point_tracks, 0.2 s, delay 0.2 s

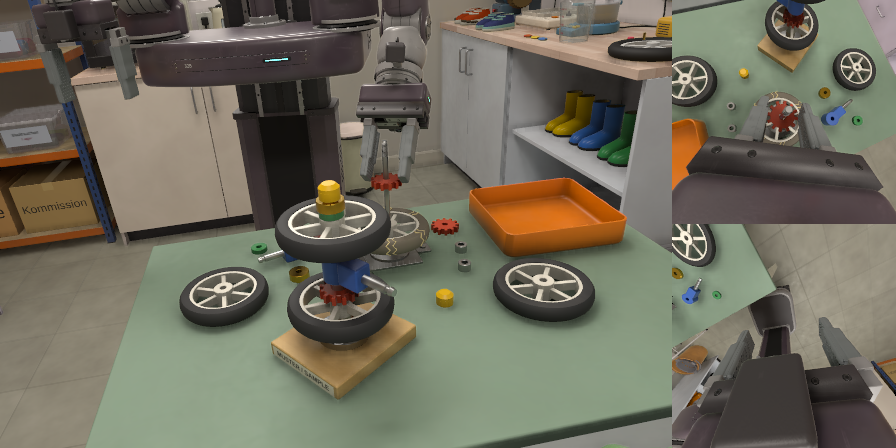R -354 -197 755, 9 89 45, -99 2 16, 94. L 69 -73 708, -15 97 -20, -93 -7 35, 43. Camera 394, -9 -89 -45
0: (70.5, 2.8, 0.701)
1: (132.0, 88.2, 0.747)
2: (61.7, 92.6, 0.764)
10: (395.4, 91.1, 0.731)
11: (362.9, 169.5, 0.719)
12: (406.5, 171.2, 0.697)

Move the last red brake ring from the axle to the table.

0: (70.5, 2.8, 0.702)
1: (131.9, 88.2, 0.747)
2: (61.6, 92.6, 0.764)
10: (394.6, 34.4, 0.694)
11: (371.6, 115.9, 0.675)
12: (393.7, 116.0, 0.665)
